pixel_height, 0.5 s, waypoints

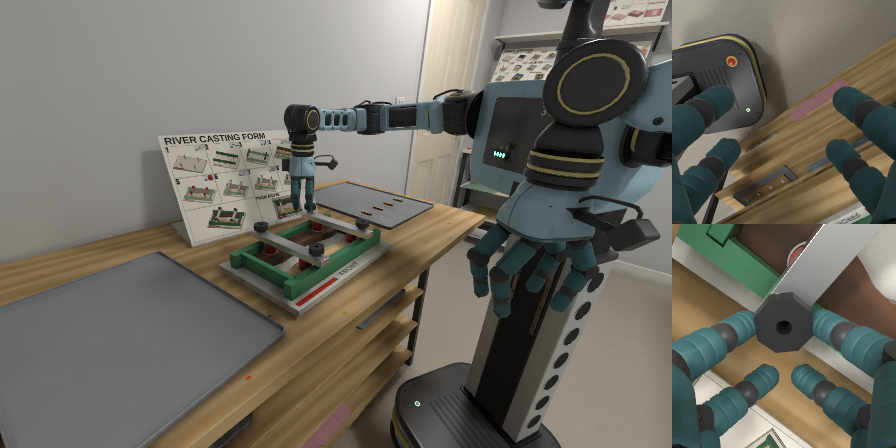R -80 274 775, 0 100 0, 2 0 -100, 27, tips 18 -21 131, 19 22 131, -19 12 128, -19 -11 128. L 223 204 292, 0 100 0, -98 0 -17, 56, tips 19 36 131, 19 -36 131, -19 -36 131, -19 36 131. Base. Camera 376, 1 39 92, 100 -4 0

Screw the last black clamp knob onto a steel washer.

R307202101500639500485t500507498i499491497m500500500r500499500 L519292172500500500501i500500500m500500500r500500500 B500500500
